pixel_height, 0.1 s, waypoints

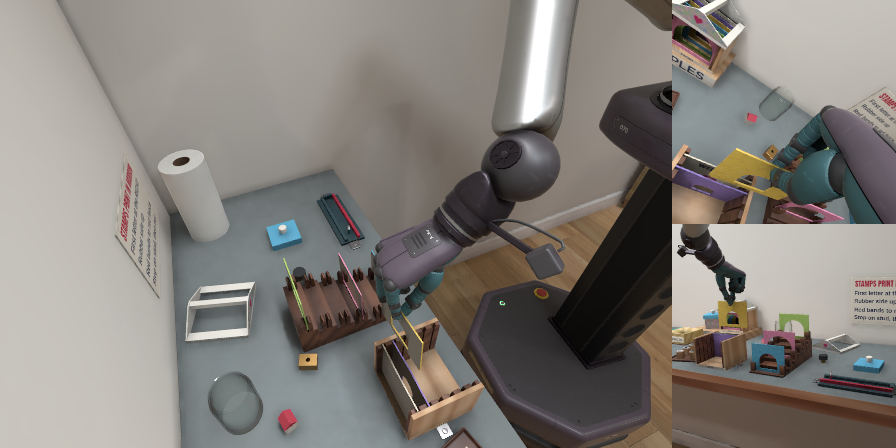R 60 425 276, -9 100 -2, -96 -9 -26, 0, tips 15 40 124, 18 51 126, 6 45 63, -10 42 56, -22 41 51. Base. Camera 628, -5 68 73, 100 7 0

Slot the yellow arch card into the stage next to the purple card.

R423330190500501500500t502510497i501490496m500500500r500499501l501499502
